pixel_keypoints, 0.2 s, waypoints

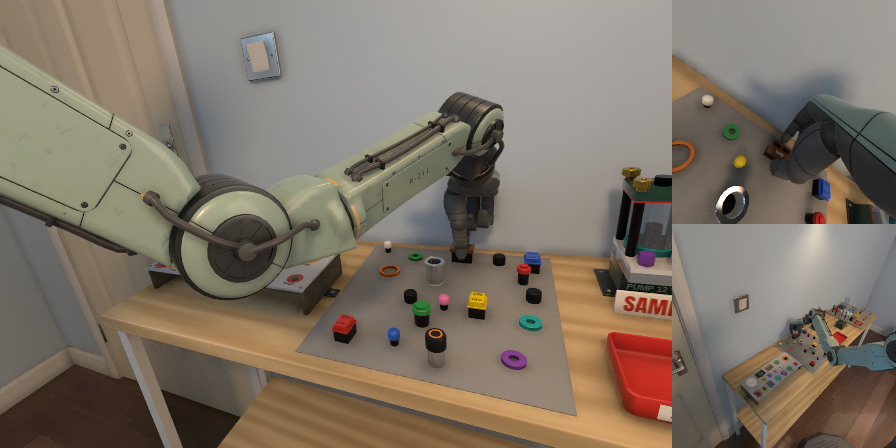R 236 36 670, 12 93 35, 41 -37 83, 21, tips 20 29 149, 20 84 150, 8 53 89, -13 48 79. Camera 333, -12 -93 -35

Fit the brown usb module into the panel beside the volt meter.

R625434500624533504626521497t500501500i501497500m500500500r500500499
